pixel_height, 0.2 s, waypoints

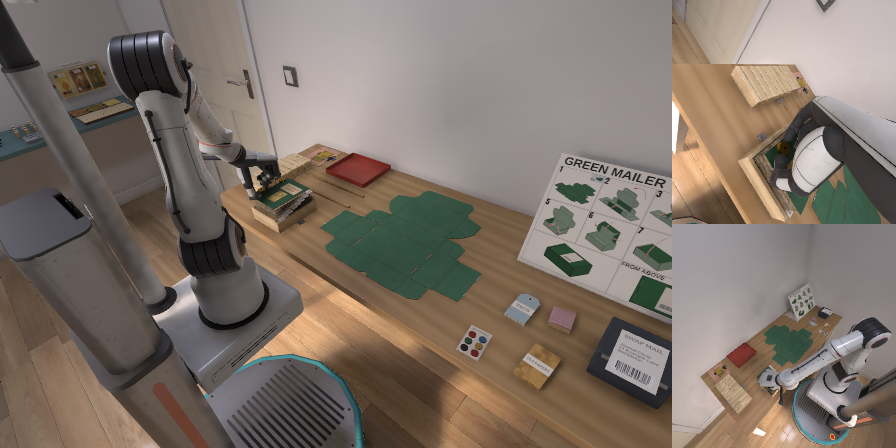R -314 657 1072, 13 99 -5, 34 0 94, 15, tips 25 41 155, 25 92 156, 9 62 104, -14 55 90, -31 56 83. Base. Camera 749, -6 60 80, 99 10 0

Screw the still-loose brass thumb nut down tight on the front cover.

R263193089503494510499t500500500i500500500m500500501r500501502l500500501 B500500500
